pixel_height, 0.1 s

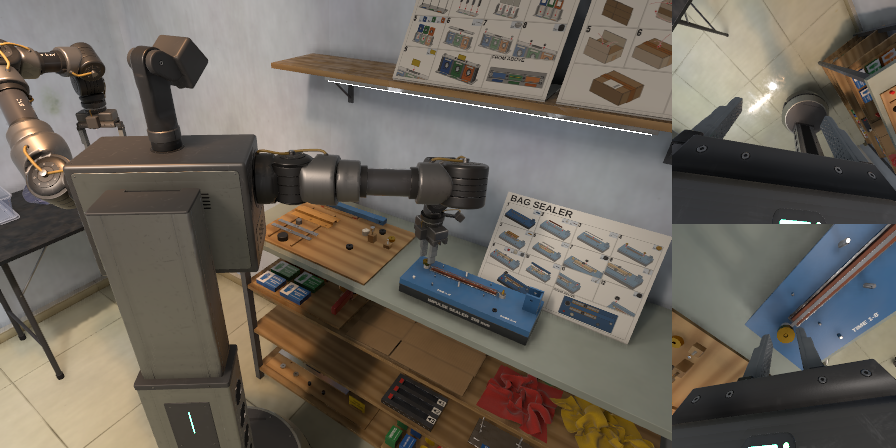R 278 767 1076, 0 100 0, 37 0 -93, 34. L -755 506 1330, 0 100 0, 100 0 3, 110. Base. Camera 864, 0 52 86, 100 1 0

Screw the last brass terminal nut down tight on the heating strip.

R422247109499487501504 L106146359 B500500500
